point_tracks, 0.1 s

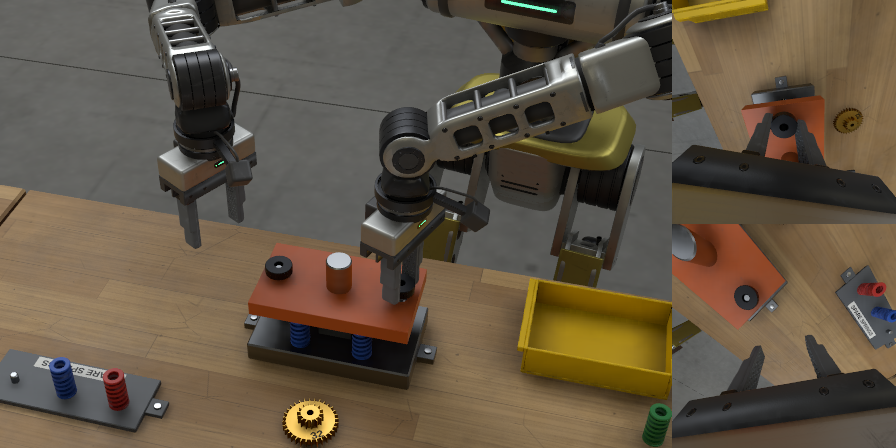R -150 0 1261, 1 76 64, -71 46 -54, 58. L 79 72 1241, 0 77 64, -59 52 -62, 32. Base. Camera 972, -1 -77 -64
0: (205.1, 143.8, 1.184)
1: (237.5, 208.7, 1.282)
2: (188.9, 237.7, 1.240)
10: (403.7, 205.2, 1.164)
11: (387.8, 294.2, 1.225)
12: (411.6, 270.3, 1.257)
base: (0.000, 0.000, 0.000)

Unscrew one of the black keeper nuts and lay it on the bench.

0: (205.3, 143.8, 1.183)
1: (237.7, 208.6, 1.282)
2: (189.1, 237.7, 1.240)
10: (404.7, 203.3, 1.161)
11: (398.5, 292.5, 1.222)
12: (403.2, 268.9, 1.254)
